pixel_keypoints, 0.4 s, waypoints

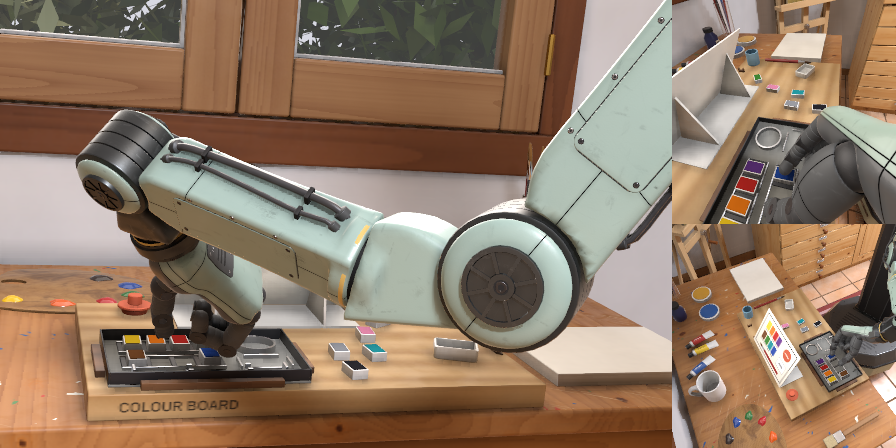R -153 112 1036, -39 65 65, 92 23 31, 19, tips 19 30 149, 20 82 150, 8 53 89, -14 48 80. Base. Camera 397, 9 -98 -20

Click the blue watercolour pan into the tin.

R390572503335670502374682503t500500500i500500500m500500501r500500500
